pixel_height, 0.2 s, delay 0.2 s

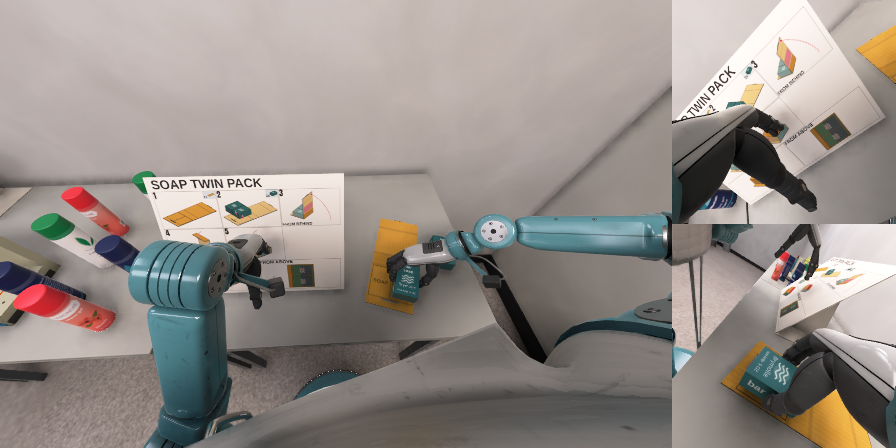R 177 528 236, -15 97 -17, -96 -10 26, 51, tips 15 13 124, 21 79 125, 4 80 125. L -152 418 198, 1 100 -5, 11 -6 -99, 96, tips 15 12 123, 21 -106 124, 4 -106 125. Base. Head -18 52. Camera 571, 0 79 62, 100 0 0

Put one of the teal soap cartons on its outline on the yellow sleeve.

R404281026500500500485t500511499i500493499m500496499 E500500
